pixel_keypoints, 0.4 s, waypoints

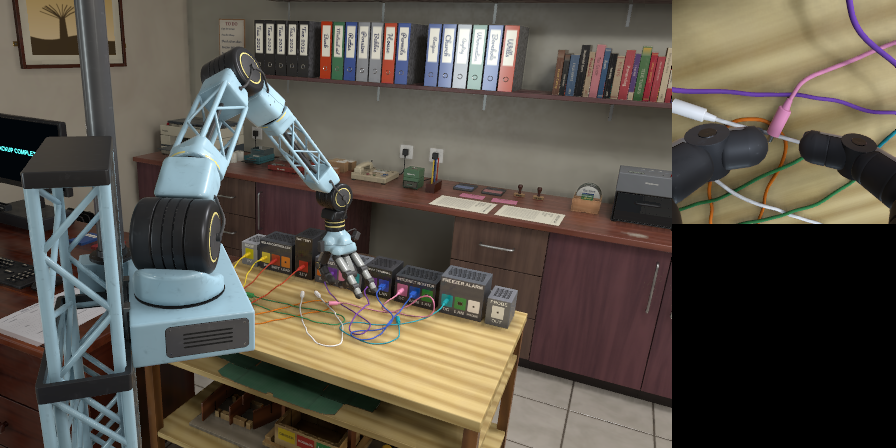R 2 185 1703, 3 97 25, 68 17 -72, 20, tips 0 -23 158, 30 125 157, 0 20 160, -30 125 157. Base. Camera 1565, 4 -95 -31

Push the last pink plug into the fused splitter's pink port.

R500535499497588500503595496t500500501i500499501m500500500r500500500 B500500500
